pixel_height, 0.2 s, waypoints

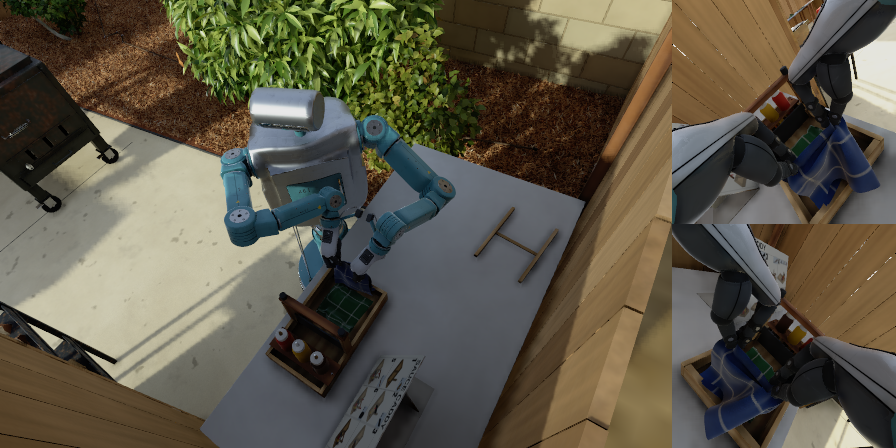R -164 1147 667, 10 99 -6, -40 -1 -92, 0, tips 15 42 124, 25 51 126, 8 54 124. L -86 1145 612, -9 99 9, 74 0 67, 0, tips 16 -40 124, 21 -51 126, 5 -50 123. Base. Camera 1330, -12 81 58, 99 15 0

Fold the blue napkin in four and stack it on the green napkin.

R335267156500499499501t505532483i493480491m497487493 L359280157500500500500t503469485i497524488m500505497
